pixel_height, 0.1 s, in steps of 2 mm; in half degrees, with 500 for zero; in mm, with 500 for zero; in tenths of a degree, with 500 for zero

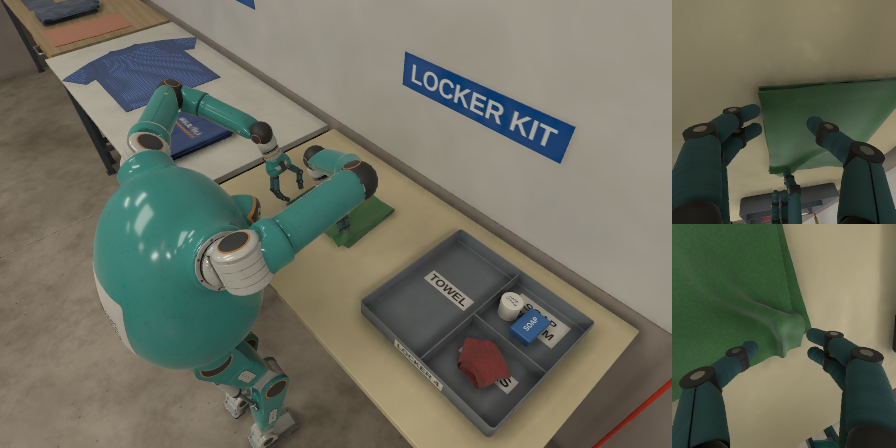R -26 996 974, 24 95 -21, 44 -31 -84, 54, tips 0 -37 146, 12 32 148, -12 34 148. L -182 993 1130, 33 94 -10, 73 -18 66, 50, tips 0 34 146, 12 -34 148, -12 -32 147. Base. Camera 1856, -2 72 70, 100 3 0

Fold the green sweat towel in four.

R334217435503495504516t500493500i500510499m500508499 L301186437508525503520t500510499i500492499m500489499 B500500500
